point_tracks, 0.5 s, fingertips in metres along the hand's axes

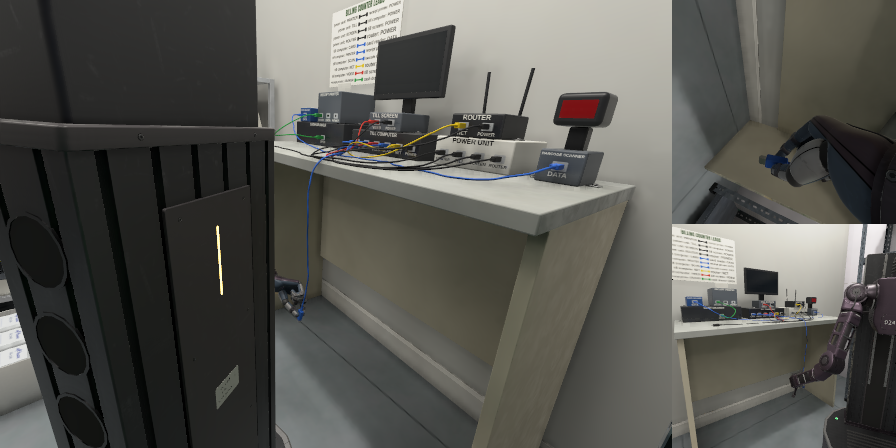R -103 246 855, 44 77 -46, 82 -13 56, 0, tips 12 32 104, 15 49 106, 6 36 58, -8 33 52, -17 32 47. Base. Camera 939, 6 -95 -31
0: (282.6, 274.7, 0.910)
1: (294.9, 312.3, 0.850)
2: (301.3, 310.3, 0.861)
3 thumb: (0.012, 0.032, 0.104)
4 index: (0.015, 0.049, 0.106)
5 middle: (0.006, 0.036, 0.058)
6 ring: (-0.008, 0.033, 0.052)
7 little: (-0.017, 0.032, 0.047)
base: (0.000, 0.000, 0.000)

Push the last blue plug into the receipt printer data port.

0: (267.0, 248.3, 0.919)
1: (275.2, 287.9, 0.887)
2: (281.4, 286.1, 0.898)
3 thumb: (0.015, 0.046, 0.099)
4 index: (0.016, 0.034, 0.100)
5 middle: (0.006, 0.036, 0.054)
6 ring: (-0.008, 0.033, 0.050)
7 little: (-0.017, 0.032, 0.045)
